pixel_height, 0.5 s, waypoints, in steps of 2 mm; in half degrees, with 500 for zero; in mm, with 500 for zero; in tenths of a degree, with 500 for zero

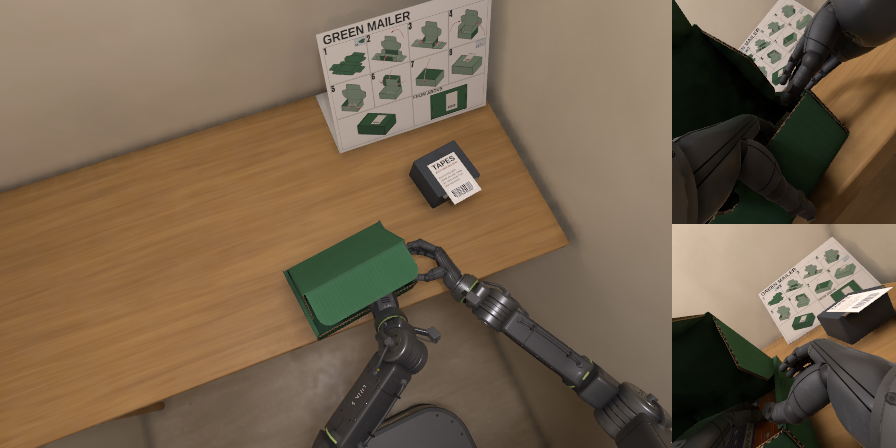R 151 903 236, -97 22 7, 6 -2 100, 44, tips 13 11 104, 17 68 105, 3 68 105, -10 68 102, -23 69 92. L 93 955 179, -12 97 23, 18 25 -95, 81, tips 13 11 103, 18 -89 104, 3 -90 105, -11 -90 102, -23 -88 86. Base. Camera 1788, 0 94 34, 100 0 0

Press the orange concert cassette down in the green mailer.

R406260442500500500499t496501500i500500500m500501500r500500500l500500500 L377292415500500500500t500500500m500501500r500501500l500500500 B500500500
